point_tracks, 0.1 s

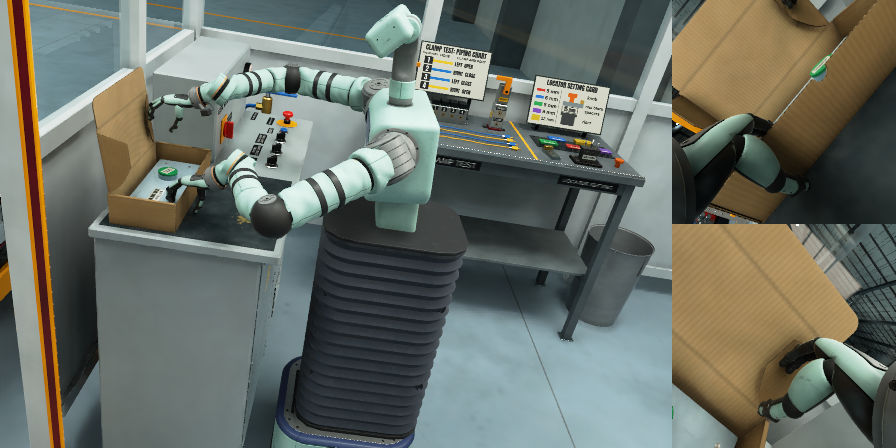R -500 -291 1710, -55 73 40, -84 -50 -22, 51, tips 13 7 104, 18 71 105, 3 70 105. L -399 -51 1567, -41 78 46, 89 45 4, 53, tips 13 -7 105, 17 -72 105, 4 -73 105. Base. Camera 1676, 15 -87 -46
0: (179.2, 87.1, 1.662)
1: (171.9, 128.3, 1.718)
2: (149.5, 114.9, 1.702)
3: (0.013, 0.007, 0.104)
4: (0.018, 0.071, 0.105)
5: (0.003, 0.070, 0.105)
10: (197.3, 165.7, 1.511)
11: (195.8, 209.7, 1.569)
12: (170.7, 197.3, 1.566)
13: (0.013, -0.007, 0.105)
14: (0.017, -0.072, 0.105)
15: (0.004, -0.073, 0.105)
base: (0.000, 0.000, 0.000)

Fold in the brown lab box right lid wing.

0: (178.0, 87.5, 1.661)
1: (170.4, 128.6, 1.718)
2: (147.7, 114.7, 1.702)
4: (0.018, 0.072, 0.105)
5: (0.003, 0.072, 0.105)
10: (196.4, 167.3, 1.514)
11: (195.5, 211.1, 1.571)
12: (170.8, 199.3, 1.568)
15: (0.005, -0.070, 0.105)
